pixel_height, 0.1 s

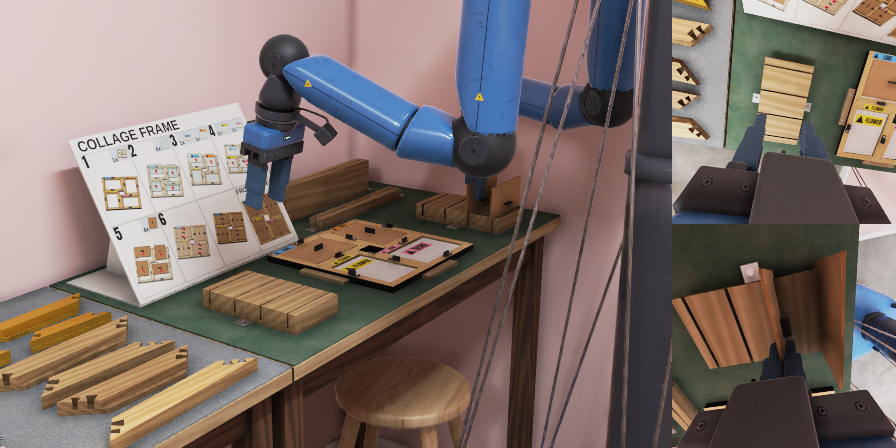R 284 541 1942, 0 100 0, 80 0 -60, 7. L -115 419 1485, -16 98 12, 60 0 80, 44. Base. Camera 614, 0 30 95, 100 1 0

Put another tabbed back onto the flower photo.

R475184087500500500493 L264195195 B500500500
